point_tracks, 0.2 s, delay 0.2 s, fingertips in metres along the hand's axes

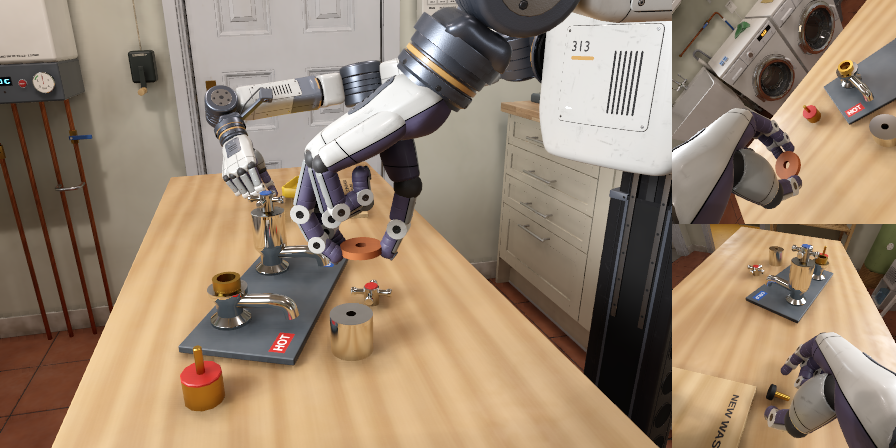R -133 -57 1061, 52 80 31, -4 38 -92, 27, tips 14 18 124, 15 76 125, 7 43 74, -9 40 66, -21 39 60. L 21 15 431, 4 94 35, 99 2 -17, 27, tips 16 -25 124, 24 -67 125, 6 -67 126, -10 -43 57, -22 -42 51. Base. Camera 368, -4 -94 -35
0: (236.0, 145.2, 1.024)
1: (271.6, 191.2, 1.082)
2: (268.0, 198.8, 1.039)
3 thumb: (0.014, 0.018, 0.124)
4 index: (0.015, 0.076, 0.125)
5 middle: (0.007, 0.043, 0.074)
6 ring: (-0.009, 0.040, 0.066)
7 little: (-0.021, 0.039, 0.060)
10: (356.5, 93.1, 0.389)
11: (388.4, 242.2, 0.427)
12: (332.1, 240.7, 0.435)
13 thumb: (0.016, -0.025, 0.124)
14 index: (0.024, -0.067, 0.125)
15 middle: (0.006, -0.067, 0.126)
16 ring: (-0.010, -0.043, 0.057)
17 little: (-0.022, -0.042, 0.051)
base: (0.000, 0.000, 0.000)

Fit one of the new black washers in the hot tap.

0: (233.4, 148.2, 1.017)
1: (269.4, 194.2, 1.077)
2: (267.3, 201.2, 1.033)
3 thumb: (0.015, 0.018, 0.124)
6 ring: (-0.010, 0.040, 0.066)
10: (356.9, 93.0, 0.389)
11: (379.5, 242.0, 0.428)
12: (341.4, 240.9, 0.433)
13 thumb: (0.016, -0.033, 0.123)
14 index: (0.023, -0.064, 0.124)
15 middle: (0.006, -0.062, 0.124)
